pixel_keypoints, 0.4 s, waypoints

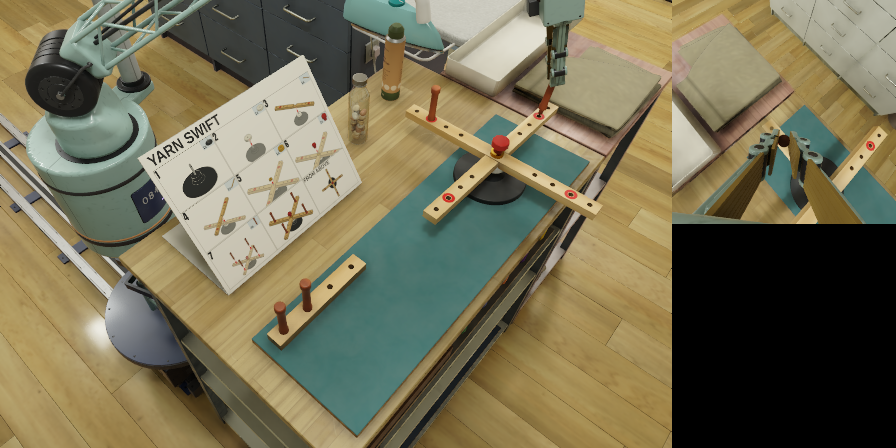R 523 -359 1251, 28 63 72, -4 76 -65, 19. Base. Camera 995, 0 -62 -79

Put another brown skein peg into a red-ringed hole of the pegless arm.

R716211506714273503717284508 B500500500
